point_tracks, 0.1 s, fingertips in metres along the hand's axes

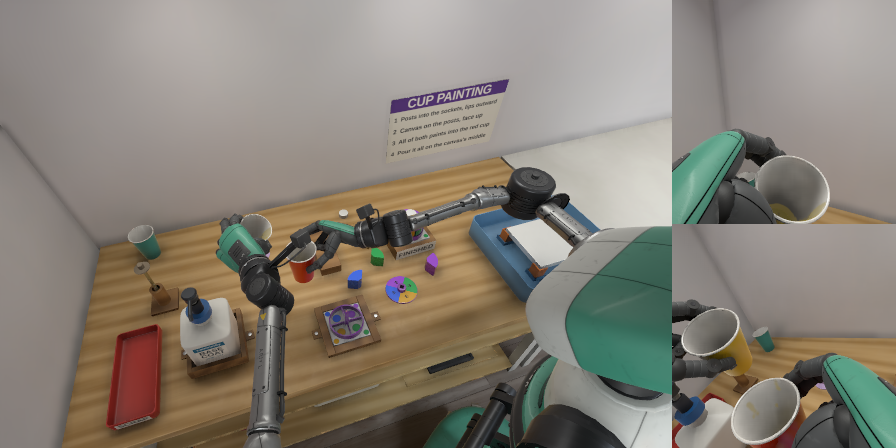R -74 74 807, -72 69 6, -54 -61 59, 53, tips 15 11 124, 24 80 125, 6 78 125, -10 43 55, -22 42 51. L -179 21 763, 0 -10 99, 79 62 7, 52, tips 15 -12 124, 24 -78 125, 7 -79 125, -10 -43 56, -22 -42 50. Base. Camera 848, -3 -69 -72
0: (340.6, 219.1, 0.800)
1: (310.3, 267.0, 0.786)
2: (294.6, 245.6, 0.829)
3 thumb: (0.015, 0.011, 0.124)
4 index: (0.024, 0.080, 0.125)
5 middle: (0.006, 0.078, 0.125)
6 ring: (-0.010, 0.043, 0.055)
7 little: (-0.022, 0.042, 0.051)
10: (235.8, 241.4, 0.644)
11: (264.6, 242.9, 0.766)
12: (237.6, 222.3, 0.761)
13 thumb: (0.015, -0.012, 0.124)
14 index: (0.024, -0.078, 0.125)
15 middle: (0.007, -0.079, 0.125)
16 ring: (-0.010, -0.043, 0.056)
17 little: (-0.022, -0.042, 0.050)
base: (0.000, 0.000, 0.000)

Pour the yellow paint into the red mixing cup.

0: (340.7, 219.0, 0.800)
1: (308.7, 264.6, 0.790)
2: (296.2, 247.6, 0.824)
3 thumb: (0.016, 0.020, 0.123)
4 index: (0.024, 0.076, 0.125)
5 middle: (0.006, 0.073, 0.123)
6 ring: (-0.011, 0.044, 0.055)
7 little: (-0.021, 0.042, 0.051)
10: (237.3, 262.9, 0.642)
11: (263.6, 256.1, 0.763)
12: (239.0, 244.8, 0.759)
13 thumb: (0.016, -0.021, 0.123)
14 index: (0.024, -0.074, 0.125)
15 middle: (0.006, -0.073, 0.124)
17 little: (-0.021, -0.042, 0.050)
